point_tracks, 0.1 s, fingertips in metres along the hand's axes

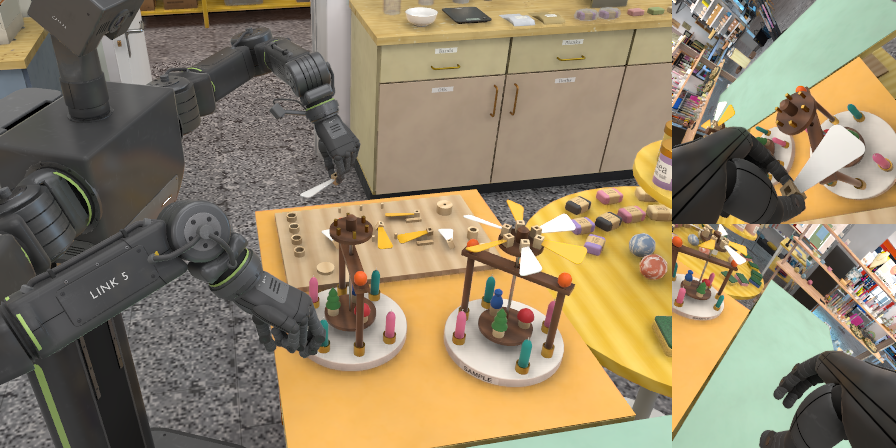R -60 152 809, 0 83 55, 100 5 -8, 30, tips 12 18 104, 20 61 105, 6 60 105, -8 34 55, -18 33 50. L 1 -93 1253, 5 73 68, -57 -54 62, 3, tips 15 -28 104, 13 -49 105, 5 -38 52, -8 -35 47, -19 -35 43. Base. Camera 909, -1 -83 -56
0: (282.6, 267.6, 0.742)
1: (267.5, 342.4, 0.810)
2: (306.7, 344.9, 0.807)
3 thumb: (0.012, 0.018, 0.104)
4 index: (0.020, 0.061, 0.105)
5 middle: (0.006, 0.060, 0.105)
6 ring: (-0.008, 0.034, 0.055)
7 little: (-0.018, 0.033, 0.050)
10: (331.9, 123.8, 1.172)
11: (332.1, 172.4, 1.261)
12: (338.8, 178.2, 1.246)
13 thumb: (0.015, -0.028, 0.104)
14 index: (0.013, -0.049, 0.105)
15 middle: (0.005, -0.038, 0.052)
16 ring: (-0.008, -0.035, 0.047)
17 little: (-0.019, -0.035, 0.043)
base: (0.000, 0.000, 0.000)

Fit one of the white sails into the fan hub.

0: (282.5, 267.9, 0.742)
1: (267.3, 342.6, 0.810)
2: (306.8, 345.1, 0.806)
4 index: (0.020, 0.060, 0.105)
6 ring: (-0.009, 0.034, 0.055)
7 little: (-0.017, 0.033, 0.050)
10: (332.0, 129.1, 1.111)
11: (333.8, 182.7, 1.194)
12: (340.3, 187.5, 1.181)
13 thumb: (0.016, -0.044, 0.098)
14 index: (0.016, -0.034, 0.099)
16 ring: (-0.008, -0.036, 0.047)
17 little: (-0.018, -0.035, 0.043)
